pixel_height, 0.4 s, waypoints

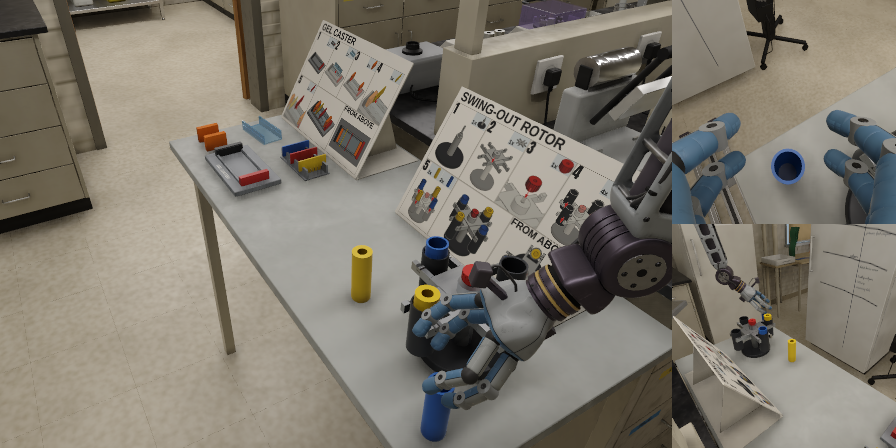R 124 528 444, -71 70 0, 0 0 100, 70, tips 18 -43 147, 18 43 147, -18 43 146, -18 -43 147. Base. Camera 680, 0 58 81, 100 0 0

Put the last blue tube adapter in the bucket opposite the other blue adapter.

R436373124500500500475t500514500i500486500m500485501r500514500 B500500500
